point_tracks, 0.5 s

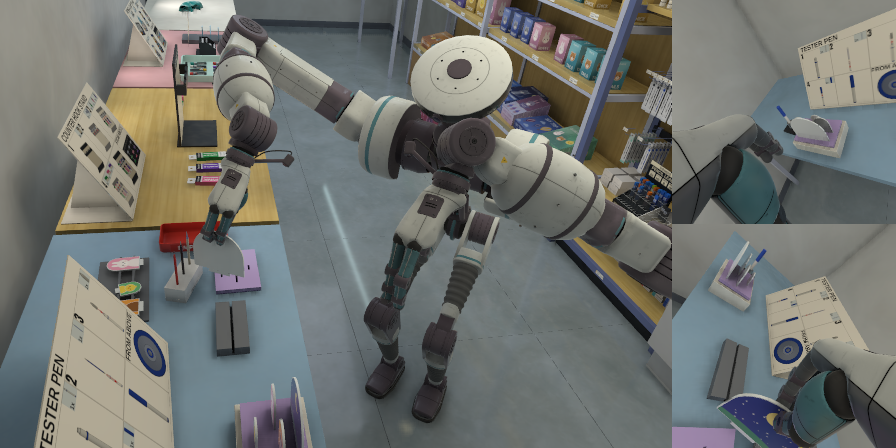R -265 24 1228, -32 76 56, -24 51 -83, 0, tips 21 49 153, 29 69 154, 6 68 154. L 130 92 969, -8 83 55, 50 -44 75, 119, tips 22 14 152, 30 -130 154, 6 -130 154. Base. Camera 887, 8 -83 -55
0: (230.4, 191.7, 1.161)
1: (220.9, 231.2, 1.236)
2: (217.2, 235.8, 1.219)
3: (0.021, 0.049, 0.153)
4: (0.029, 0.069, 0.154)
5: (0.006, 0.068, 0.154)
10: (417.9, 218.3, 0.904)
11: (421.8, 255.3, 1.021)
12: (391.0, 295.1, 0.918)
13: (0.022, 0.014, 0.152)
14: (0.030, -0.130, 0.154)
15: (0.006, -0.130, 0.154)
base: (0.000, 0.000, 0.000)

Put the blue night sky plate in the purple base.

0: (226.5, 189.6, 1.173)
1: (221.6, 226.6, 1.257)
2: (215.0, 230.1, 1.243)
3: (0.023, 0.056, 0.150)
4: (0.029, 0.063, 0.152)
5: (0.006, 0.065, 0.153)
